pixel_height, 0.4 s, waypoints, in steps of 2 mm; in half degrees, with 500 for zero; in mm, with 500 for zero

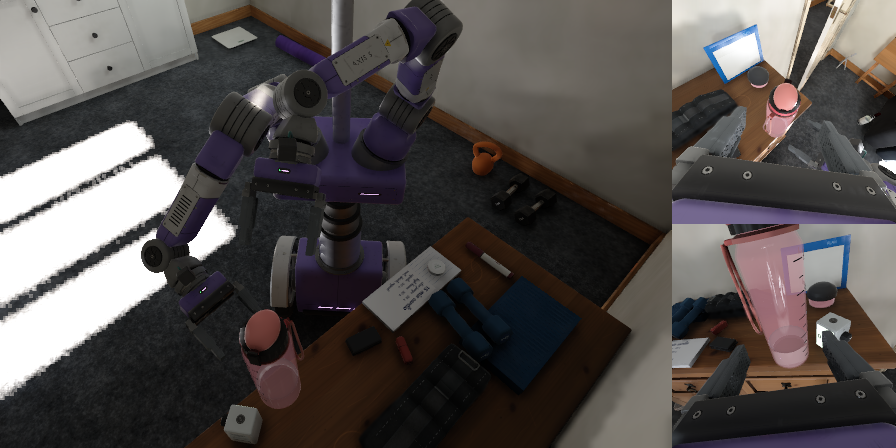R -184 732 345, 71 31 -63, -66 -1 -75, 94. L -90 495 383, -15 66 -74, -98 -1 20, 94. Camera 1691, 0 76 65, 100 0 0

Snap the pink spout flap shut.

R230323483500498500500 L278240598502500500500
